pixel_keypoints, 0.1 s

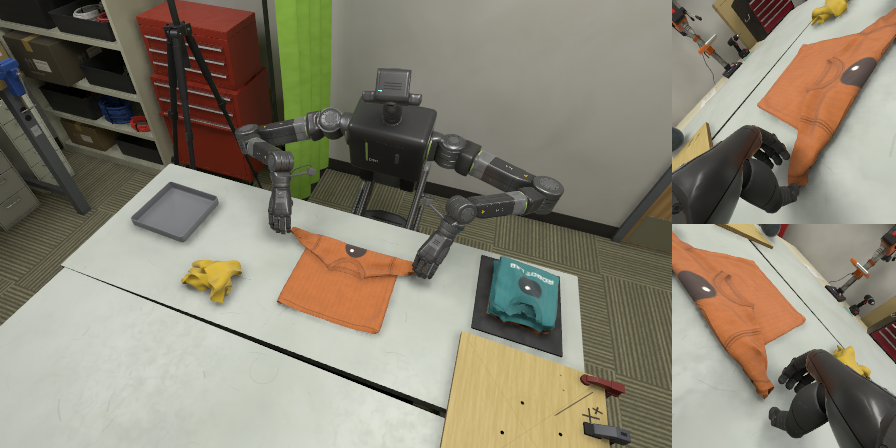R -169 3 1347, -2 68 73, 1 73 -68, 34, tips 15 22 124, 21 72 125, 4 71 125, -12 72 122, -27 74 109. L 278 135 1238, -3 68 73, 71 -51 50, 35, tips 15 -22 125, 21 -72 125, 4 -72 125, -12 -72 121, -28 -74 109. Base. Camera 1026, 2 -68 -73

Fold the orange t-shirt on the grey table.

R447462483450491483450505488t500500500i500500500m500500500r499500500l500500500 L592524483588554484580567488t500500500i500500500m500499500r500500500l500501500 B500500500
